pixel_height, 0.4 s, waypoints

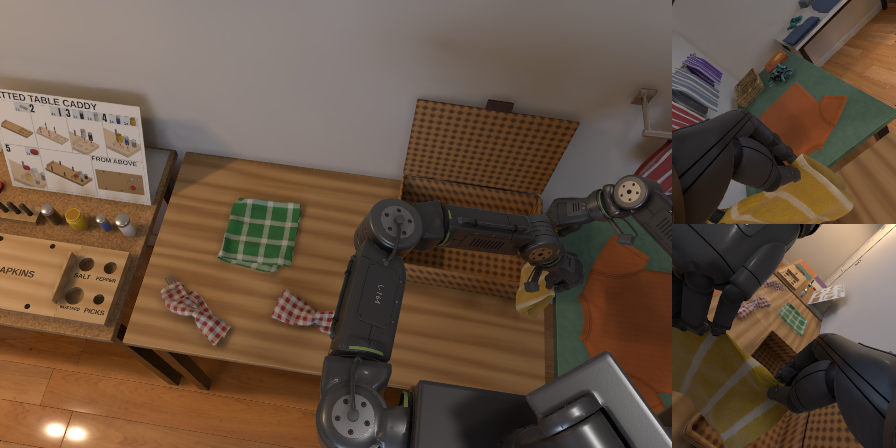R 480 1087 531, 0 100 0, -99 0 14, 0, tips 16 34 104, 18 46 106, 3 41 106, -10 38 102, -23 40 92. L 462 1088 408, 0 100 0, -99 0 15, 0, tips 13 -29 105, 18 -42 105, 2 -41 106, -11 -39 103, -24 -40 92. Base. Camera 1420, 1 89 45, 100 -1 0

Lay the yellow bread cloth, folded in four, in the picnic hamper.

R553233334500500500500t500526487i498482492m501493496r500500500l500500500 L555286333500500500500t504470486i497516492m502508496r500502499l500500500 B517505500
